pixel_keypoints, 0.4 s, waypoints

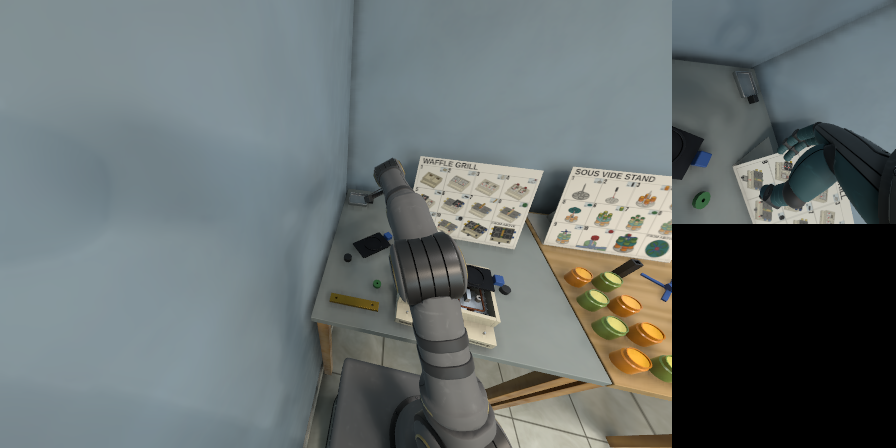R 207 -77 758, 42 65 64, 6 -72 69, 42, tips 12 12 104, 20 67 105, 5 67 105. Base. Camera 694, 0 -70 -71

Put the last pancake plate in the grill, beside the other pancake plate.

R555433563554487555561468553t500500500i500500500m500501500
